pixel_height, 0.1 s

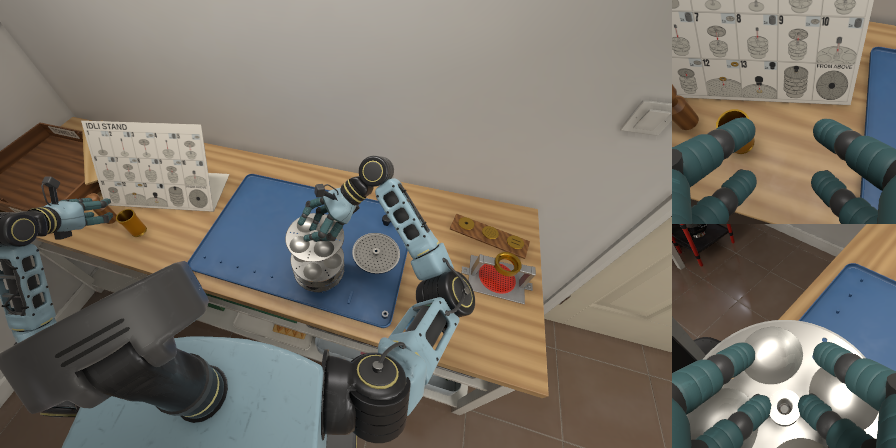R -87 648 464, -72 65 -25, -33 0 94, 34, tips 19 -25 131, 19 25 131, -19 16 131, -19 -15 131. L -641 621 531, 4 64 76, 100 0 -6, 34, tips 19 25 131, 19 -25 131, -19 -26 131, -19 26 131. Base. Camera 892, -3 80 60, 100 4 0

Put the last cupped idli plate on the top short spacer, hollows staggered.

R309230244500500500499m500483493r500516493 L096208272500500500501t500500500i500500500m500500500r500501500 B500500500
